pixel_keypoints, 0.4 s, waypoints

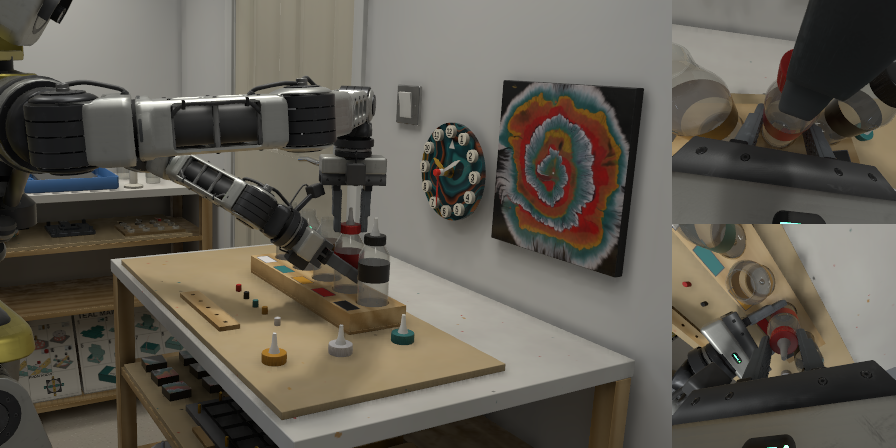R 25 1 1334, -3 98 21, 99 0 13, 36. L 25 83 1352, 77 53 36, 29 21 -93, 50. Base. Camera 448, 3 -98 -21

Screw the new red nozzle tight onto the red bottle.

R516399501501500503527502498 L460517501518577504508564498 B500500500
